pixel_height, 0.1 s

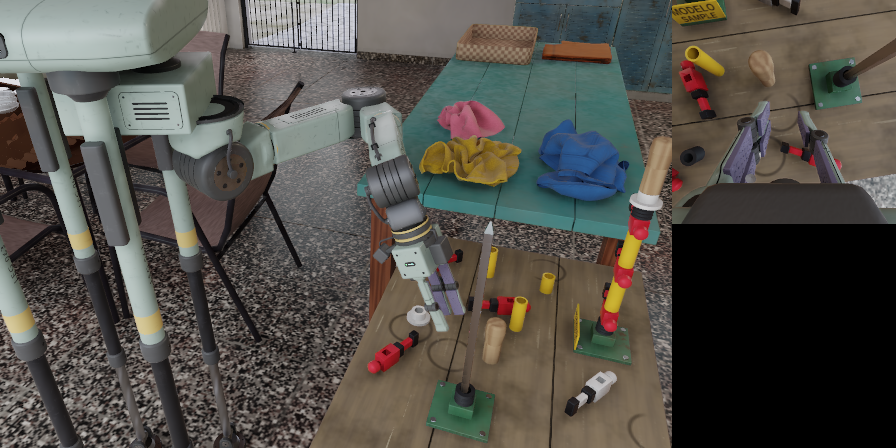R 175 603 697, 37 90 -22, -50 0 -87, 36. Base. Camera 697, -1 52 85, 100 2 0

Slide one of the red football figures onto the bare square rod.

R451294099505484509500 B500500500
